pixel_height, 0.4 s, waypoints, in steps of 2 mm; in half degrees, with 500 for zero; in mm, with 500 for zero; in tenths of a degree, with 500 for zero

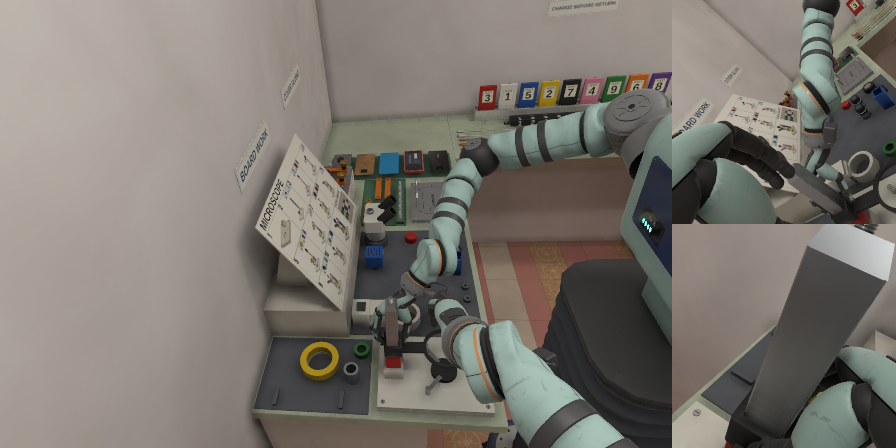R 29 758 549, -3 91 -41, -100 0 8, 31, tips 14 17 105, 17 61 105, 4 61 105. L 103 554 400, -7 96 26, 21 27 -94, 40, tips 13 -13 104, 17 -66 106, 4 -66 105. Base. Camera 1681, -8 62 78, 99 12 0

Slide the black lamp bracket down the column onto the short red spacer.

R392338461500500500507t500495499i501505500m500505500 L458335563500500500499t500500501i500500500m500500500 B500500500
